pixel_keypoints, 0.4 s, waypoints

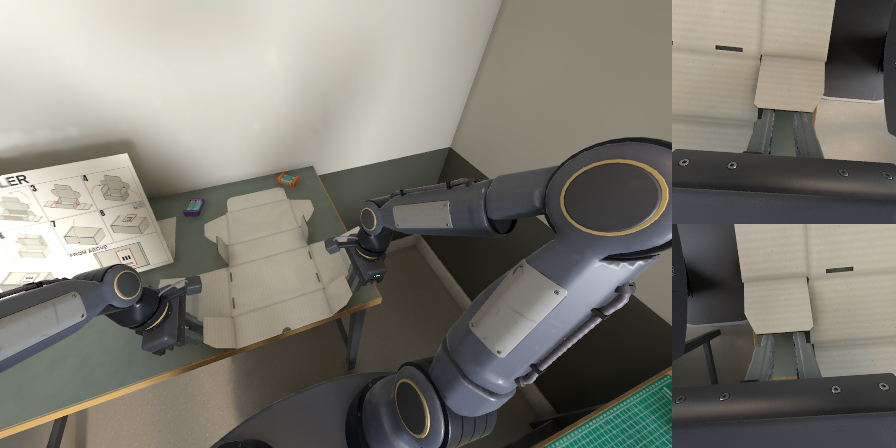R 42 144 641, -21 72 66, -34 -69 64, 19. L -296 233 559, 21 60 77, 34 69 -63, 20. Base. Camera 615, 0 -68 -73

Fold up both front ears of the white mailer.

R518535462508597461501573470 L334617483374661486374635486 B500500500
